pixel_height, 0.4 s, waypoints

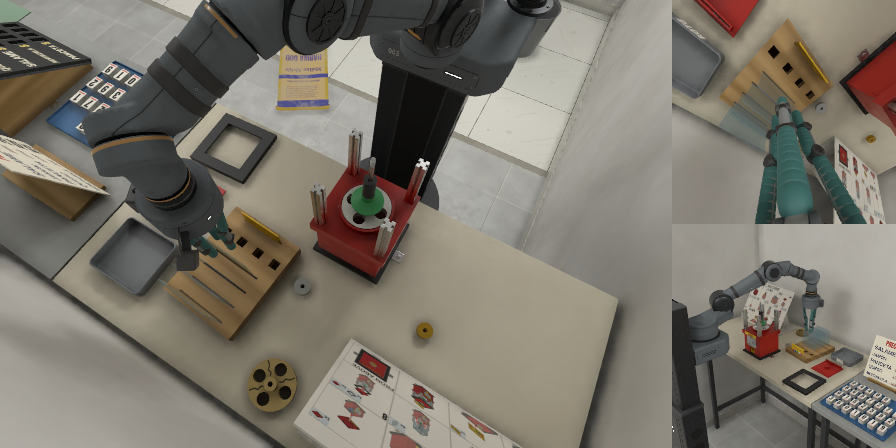R -216 605 237, 0 100 1, 57 -1 82, 24. Base. Camera 754, -1 91 41, 100 1 0

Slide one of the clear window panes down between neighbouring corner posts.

R225249112500500500500
